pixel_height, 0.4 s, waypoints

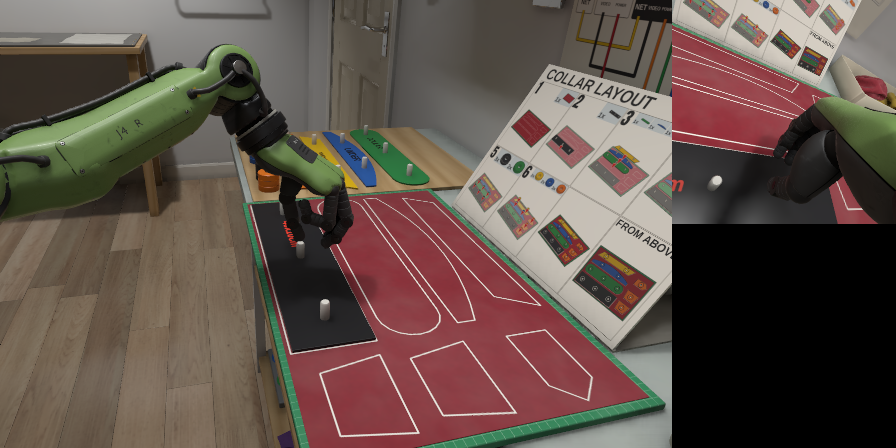R -19 312 582, 0 100 1, 99 0 -15, 23, tips 15 28 125, 23 65 126, 6 65 126, -10 40 66. Base. Camera 397, 2 45 89, 100 -3 0

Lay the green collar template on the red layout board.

R313232084500500500501t500500500i501501500m500501500r500500500 B577501523
